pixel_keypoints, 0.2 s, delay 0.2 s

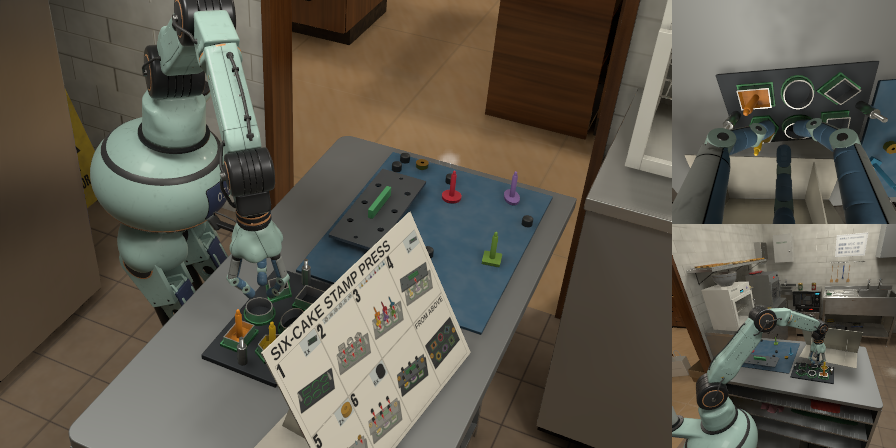R -136 114 1644, 3 80 60, 87 -31 37, 26, tips 0 -21 147, 19 10 147, -18 10 146. Base. Camera 1211, 2 -79 -61

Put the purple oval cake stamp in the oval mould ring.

R464477529457562528482548528t500500500i501501499m500500500 B500500500
